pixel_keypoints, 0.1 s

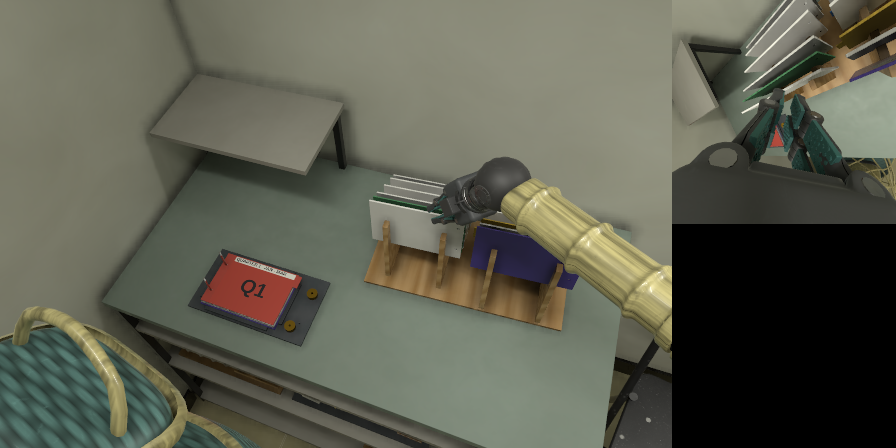R 214 -27 1075, -21 15 97, 35 93 -7, 12. Base. Camera 1213, -11 -58 -80

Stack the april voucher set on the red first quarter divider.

R612427528595441528600464524 B500500500
